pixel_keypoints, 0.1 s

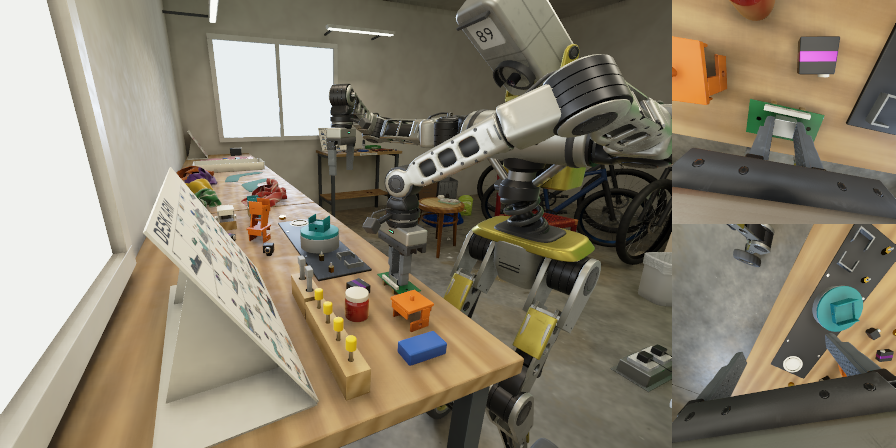R 18 -171 951, 1 95 32, -45 29 -85, 110. L 137 113 675, 1 95 32, -37 -29 88, 27. Base. Camera 352, -1 -95 -32

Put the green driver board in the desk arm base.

L564486491559562475564568509
